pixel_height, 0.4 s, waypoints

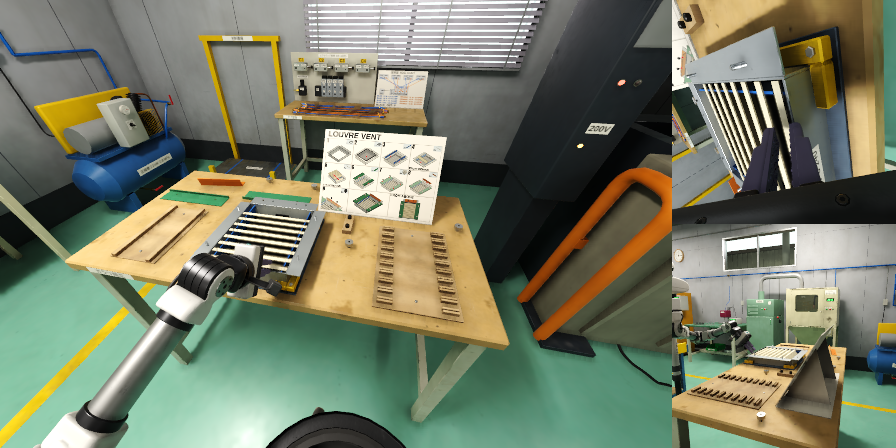R -181 476 412, 15 69 70, -14 72 -68, 12. Base. Head 0 39. Camera 549, 0 63 78, 100 0 0

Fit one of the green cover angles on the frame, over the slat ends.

R260266091499500501501 B500500500
